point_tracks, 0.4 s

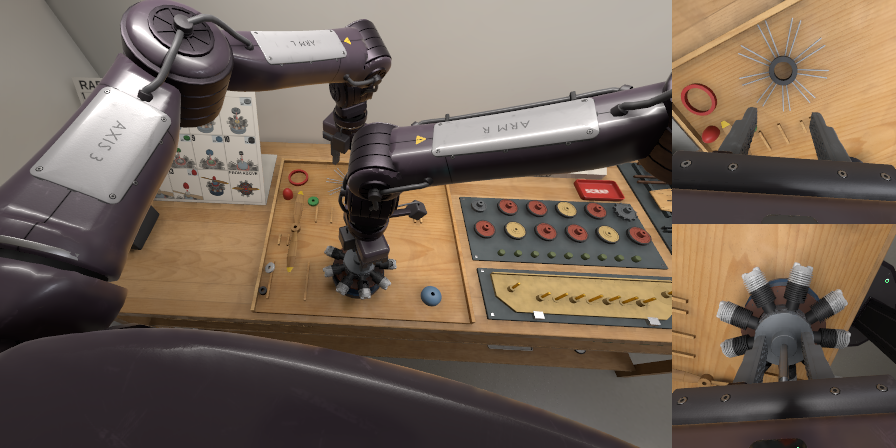R 52 67 603, 0 53 85, 29 81 -51, 36. L 29 -147 715, 0 53 85, 85 45 -28, 57. Base. Head 13 58. Camera 650, 0 -53 -85
0: (365.3, 225.0, 0.501)
1: (355.5, 243.8, 0.617)
2: (364.6, 267.4, 0.588)
10: (348.7, 123.2, 0.613)
11: (360.4, 169.5, 0.704)
12: (333.7, 157.3, 0.726)
base: (0.000, 0.000, 0.000)
head: (0.228, 1.008)

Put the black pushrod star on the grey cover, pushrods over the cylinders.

0: (367.0, 221.5, 0.493)
1: (356.4, 240.1, 0.611)
2: (366.5, 266.1, 0.580)
10: (349.2, 126.5, 0.623)
11: (361.3, 170.9, 0.715)
12: (334.5, 159.2, 0.736)
